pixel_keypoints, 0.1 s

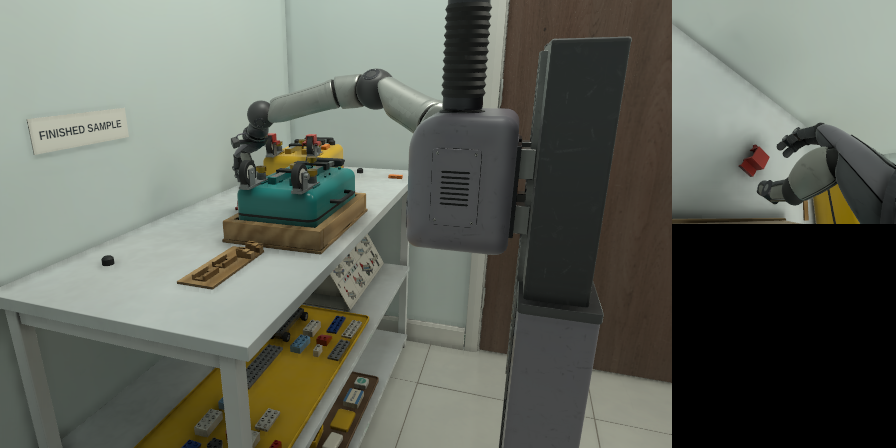R -243 -123 1339, 8 93 35, -66 -21 72, 43, tips 13 12 105, 20 68 105, 5 67 105, -8 34 56. Base. Camera 1153, -1 -95 -31

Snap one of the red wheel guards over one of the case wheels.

R399377524414443526399438525t500500500i500500500m500500500r500500500 B500500500
